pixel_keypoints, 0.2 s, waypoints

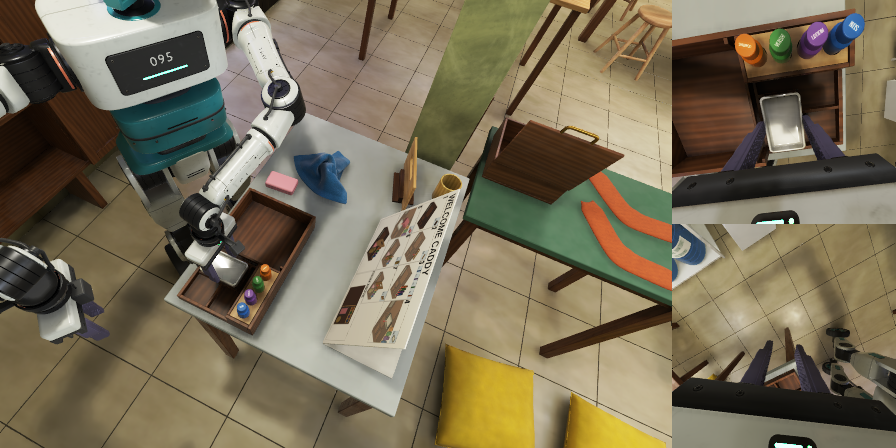R -480 199 715, -11 51 86, -48 -78 40, 42. L -297 109 934, -9 51 85, -41 76 -50, 69. Base. Camera 935, 10 -51 -86

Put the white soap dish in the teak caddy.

R231618500 L378528505378578507395541503
